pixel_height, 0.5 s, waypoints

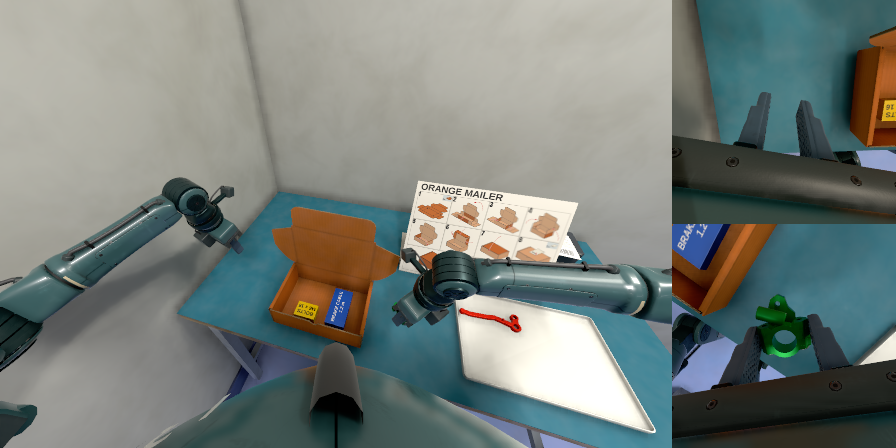R 163 503 248, -12 98 17, 83 0 56, 47. L -281 457 417, 7 97 25, 86 7 -51, 28. Base. Head 0 42. Camera 630, 0 67 74, 100 0 0

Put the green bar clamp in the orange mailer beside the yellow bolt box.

R341286120500564500491 L233245173500500500500 B500500500 E501500
